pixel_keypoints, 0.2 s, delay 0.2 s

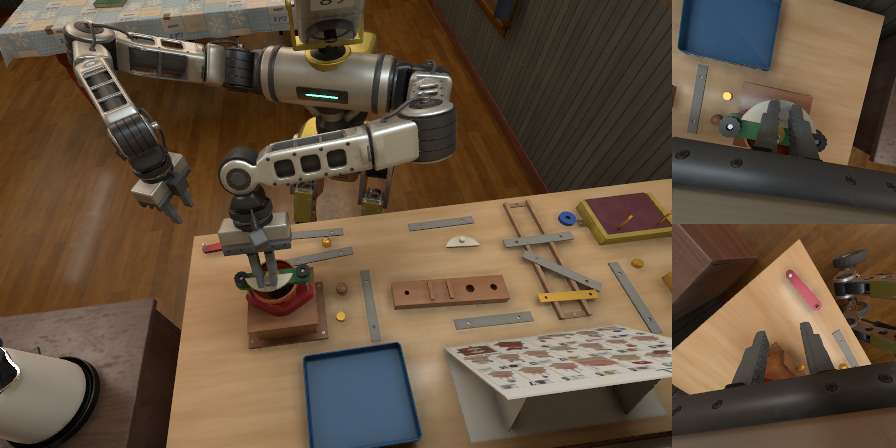R -333 -30 778, 4 57 82, 29 -79 54, 36. L -124 99 648, 8 86 50, -99 12 -3, 12. Base. Camera 827, -4 -57 -82

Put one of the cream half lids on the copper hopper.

R322421500339493500353464500 L420506532428589529438587528 B500500500
